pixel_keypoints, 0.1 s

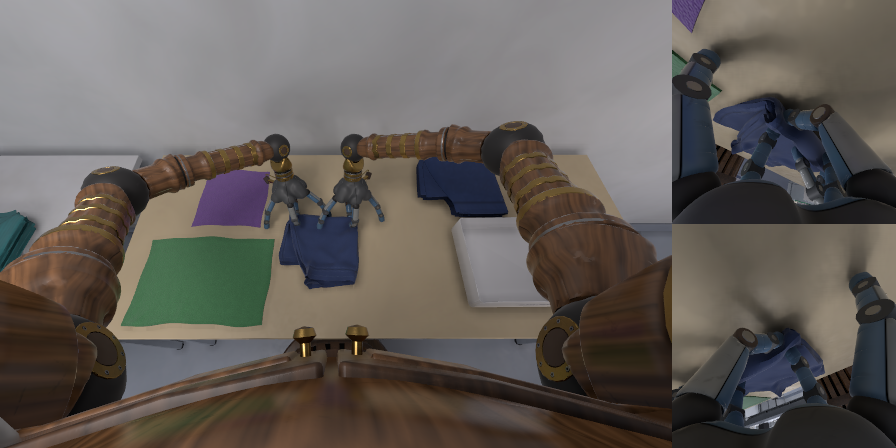R 55 -7 994, 0 79 61, 18 60 -78, 4, tips 0 -12 177, 117 0 177, 0 11 175, -115 0 177. L -142 -15 1000, 14 77 63, -12 -62 78, 3, tips 0 10 176, 115 0 177, 0 -12 176, -116 0 177. Base. Camera 1704, 0 -46 -89

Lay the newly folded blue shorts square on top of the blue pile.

R515454499513494495515497504t500526481i499500501m500468475r499500500 L453452499461491495461494504t500477483i500500500m500534473r501500500 B500500500
